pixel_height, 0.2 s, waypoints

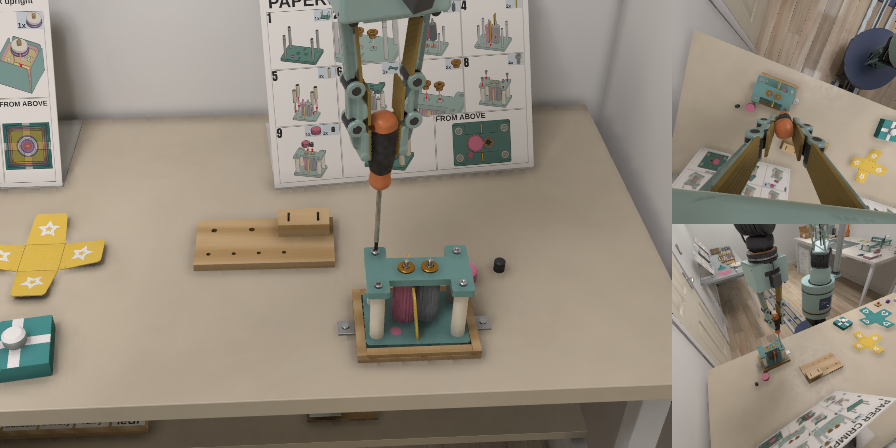R 49 586 882, 0 100 0, -96 0 -27, 31. Base. Camera 869, 0 63 77, 100 0 0

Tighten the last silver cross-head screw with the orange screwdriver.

R379132284501457501488 B500500500
